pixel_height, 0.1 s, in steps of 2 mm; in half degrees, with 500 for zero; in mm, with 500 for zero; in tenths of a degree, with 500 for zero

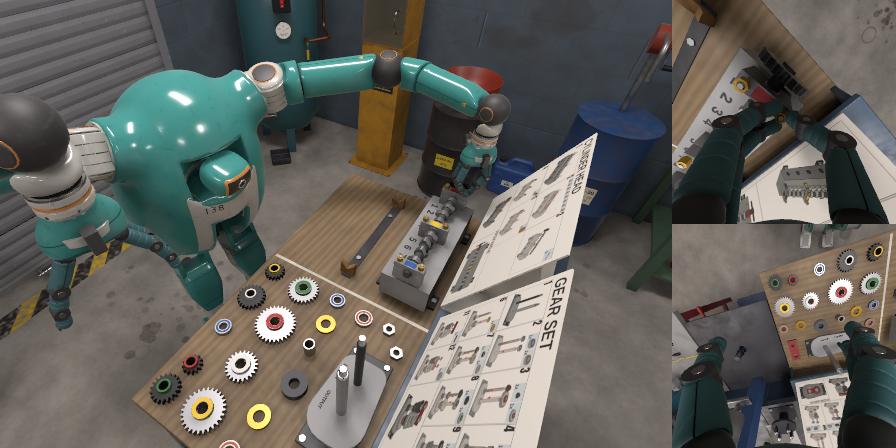R -291 423 315, 0 100 0, 70 0 72, 126, tips 0 -75 146, 12 74 147, -12 74 147. L 367 655 814, -1 100 -1, 99 1 14, 2, tips 0 10 145, 12 -9 146, -12 -9 146. Base. Camera 1629, 1 70 72, 100 -1 0

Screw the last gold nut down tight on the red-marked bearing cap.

R119284603 L466188487499559500498t500493497i500507497m500503499 B500500500
